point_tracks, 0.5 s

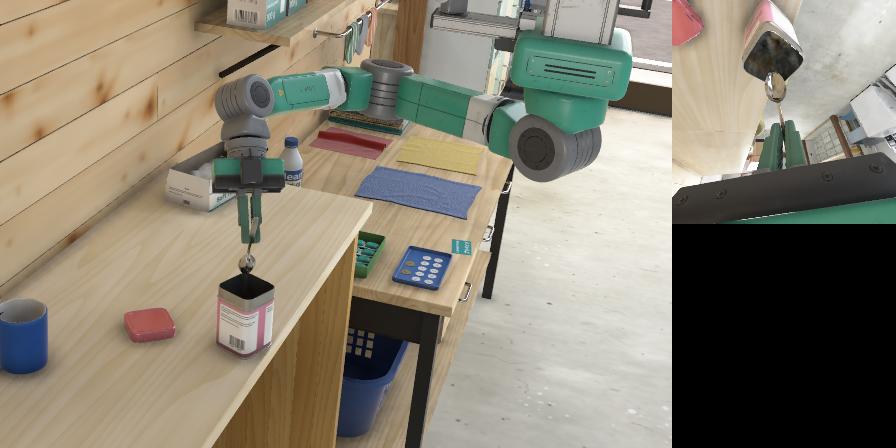R -135 18 1584, 6 98 -18, 97 -2 24, 6. Base. Camera 919, 9 -90 -43
0: (246.2, 160.8, 1.605)
1: (241.7, 234.5, 1.580)
2: (257.8, 234.2, 1.587)
base: (0.000, 0.000, 0.000)

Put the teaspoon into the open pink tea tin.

0: (245.6, 171.4, 1.615)
1: (242.9, 244.7, 1.591)
2: (255.4, 244.4, 1.596)
